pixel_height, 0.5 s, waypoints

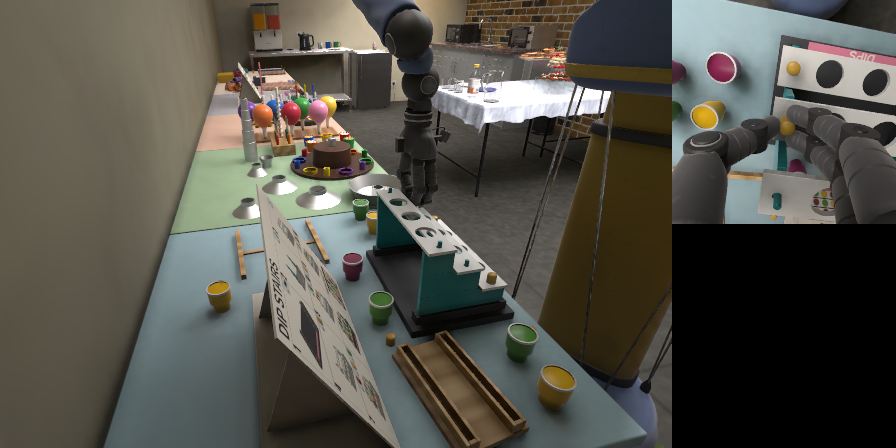R 175 384 834, 1 100 0, 32 -1 -95, 5, tips 0 -15 176, 15 12 178, -15 13 178. Base. Camera 543, -1 47 88, 100 3 0

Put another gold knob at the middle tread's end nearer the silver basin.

R412198158500500500504t500497500i500503500m500503500 B500500500
